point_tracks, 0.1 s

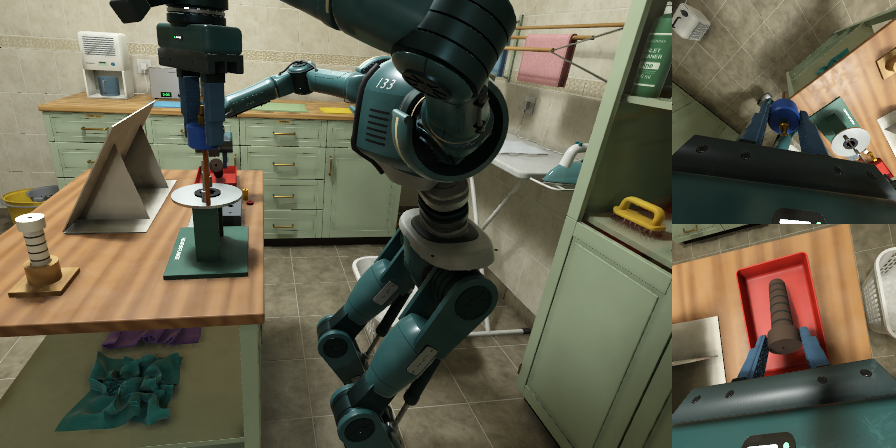R -389 -194 1352, -15 58 80, 98 -4 22, 44. L -165 -115 521, -7 92 39, -73 -32 61, 39. Base. Camera 469, 6 -91 -40
0: (212.2, 135.4, 1.256)
1: (204.9, 163.2, 1.345)
2: (225.4, 163.1, 1.359)
10: (196.3, 24.7, 0.473)
11: (190.4, 126.6, 0.538)
12: (215.5, 135.1, 0.503)
base: (0.000, 0.000, 0.000)

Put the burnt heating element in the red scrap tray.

0: (212.4, 144.7, 1.256)
1: (207.1, 172.1, 1.346)
2: (224.3, 171.9, 1.357)
10: (196.3, 23.8, 0.473)
11: (198.2, 128.6, 0.526)
12: (206.8, 131.5, 0.514)
